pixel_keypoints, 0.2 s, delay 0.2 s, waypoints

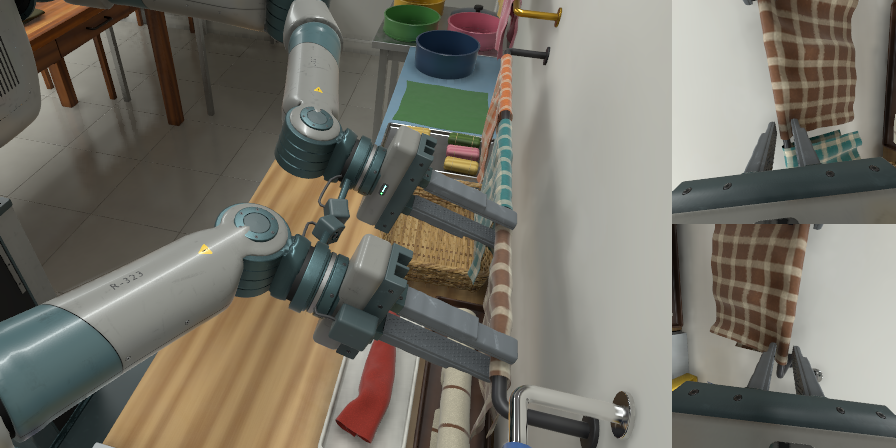R 152 129 504, 91 41 4, 32 -65 -69, 28. L 201 5 646, 91 41 5, -32 65 69, 27. Base. Camera 1616, 3 -74 -67

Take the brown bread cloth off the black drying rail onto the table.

R543624501643713497667681504 L573444500651520498669487503 B500500500
